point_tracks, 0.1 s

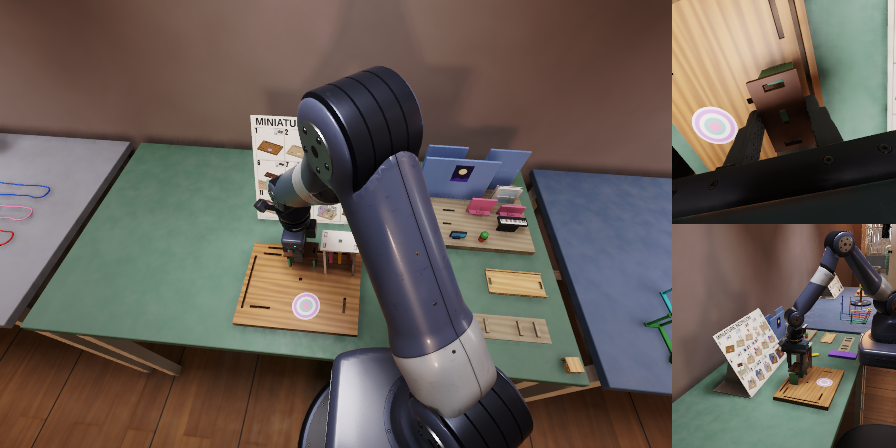R -89 62 802, 0 57 82, 9 -82 57, 45. Base. Head 5 55. Camera 787, 0 -57 -82
0: (294.8, 220.1, 0.703)
1: (297.6, 258.8, 0.783)
2: (301.7, 236.6, 0.820)
base: (0.000, 0.000, 0.000)
head: (0.095, 0.964)

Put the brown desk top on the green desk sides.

0: (295.1, 221.3, 0.706)
1: (298.2, 258.1, 0.789)
2: (301.6, 239.2, 0.821)
base: (0.000, 0.000, 0.001)
